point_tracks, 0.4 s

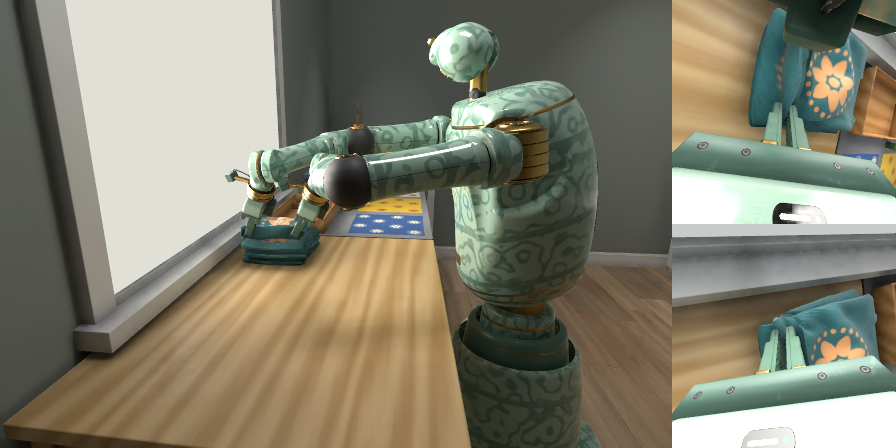R -229 15 1156, -31 73 61, 15 -60 78, 8. L -104 17 1139, -41 69 60, 14 -61 78, 8. Base. Camera 419, -1 -96 -27
0: (258.5, 194.0, 1.082)
1: (248.0, 231.6, 1.145)
2: (251.2, 225.3, 1.167)
10: (312.8, 196.6, 1.066)
11: (296.8, 226.3, 1.150)
12: (294.5, 232.7, 1.128)
base: (0.000, 0.000, 0.000)

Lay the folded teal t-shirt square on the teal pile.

0: (256.8, 195.6, 1.068)
1: (246.1, 233.5, 1.131)
2: (249.2, 227.6, 1.151)
10: (311.8, 198.1, 1.052)
11: (295.4, 228.6, 1.133)
12: (293.3, 234.6, 1.113)
